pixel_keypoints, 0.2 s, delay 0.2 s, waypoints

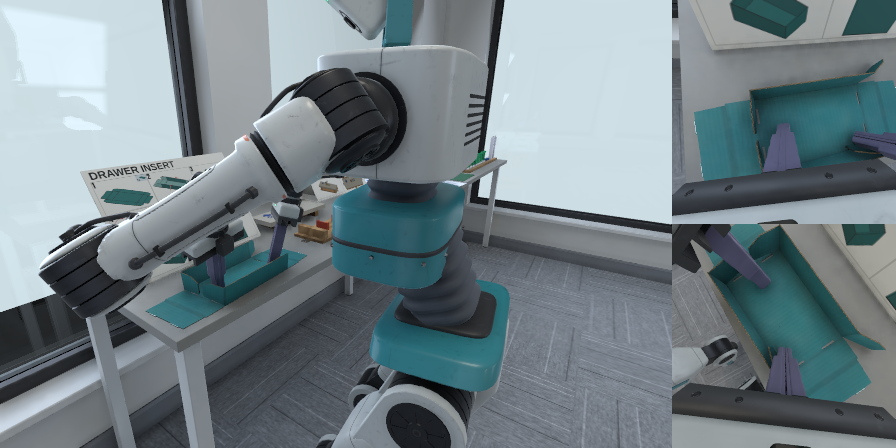R -164 102 919, -24 96 17, -29 -23 93, 0. L -275 140 827, -13 79 60, 55 -45 71, 0. Base. Camera 415, 0 -95 -32

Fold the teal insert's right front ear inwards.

R448488520438555516438550524 L377532501385586500379594500 B500500500
